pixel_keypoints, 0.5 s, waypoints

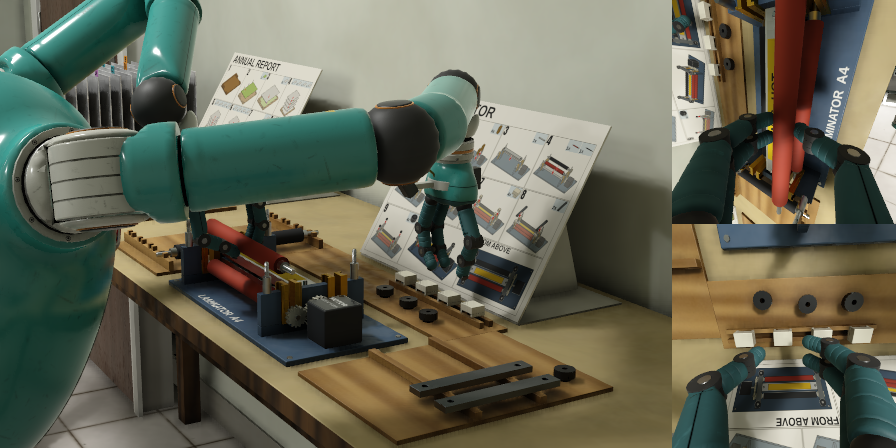R 160 54 1570, 1 97 24, -50 -21 84, 40, tips 0 -29 146, 12 28 147, -12 28 147. L -133 24 1583, 43 78 46, -75 59 -29, 18, tips 0 18 145, 12 -18 146, -12 -18 146. Base. Camera 1308, 0 -97 -24

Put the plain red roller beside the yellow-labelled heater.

R614431500624563502601549499t500500500i500499500m500500500 L364424501398533502411518499t500485494i500512496m500512496 B500500500
